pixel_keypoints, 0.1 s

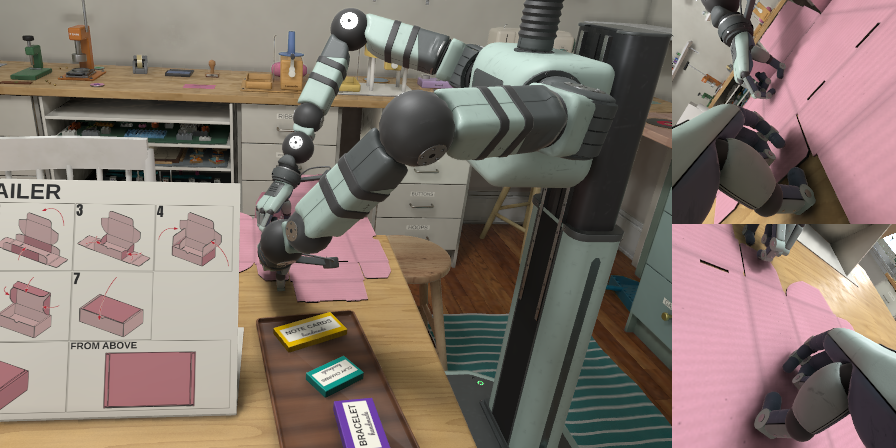R -128 27 1206, 2 94 35, -60 29 -75, 15, tips 14 20 90, 14 58 91, 5 37 62, -8 34 55. L -109 101 1039, -11 77 63, 21 64 -74, 16, tips 15 -19 90, 14 -59 91, 5 -36 63, -8 -34 56. Base. Camera 1271, 6 -91 -41

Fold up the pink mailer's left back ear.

R437445506448518508435528504t501499504i499504503m500500499r500500500 L443511502441592504440575500t498499501i500500500m500500500r500501500 B500500500
